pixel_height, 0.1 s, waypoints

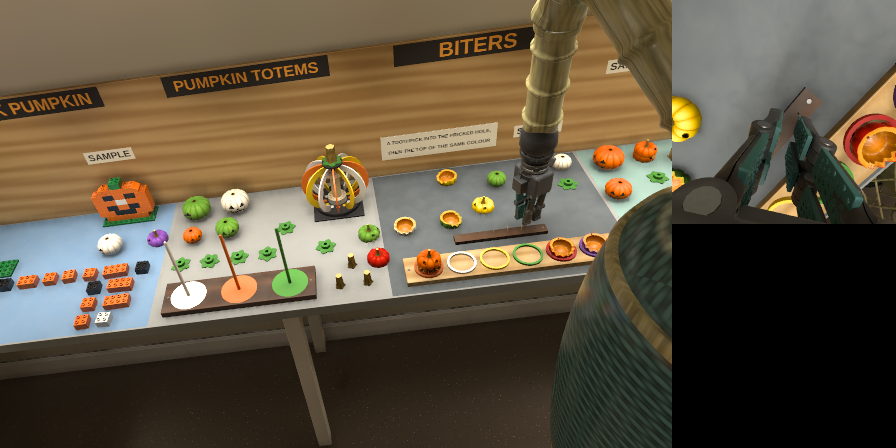R 378 992 1072, 1 100 0, 44 -1 -90, 16. Base. Camera 1054, -8 67 74, 99 12 0

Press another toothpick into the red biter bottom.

R527213062501500500500 B500500499
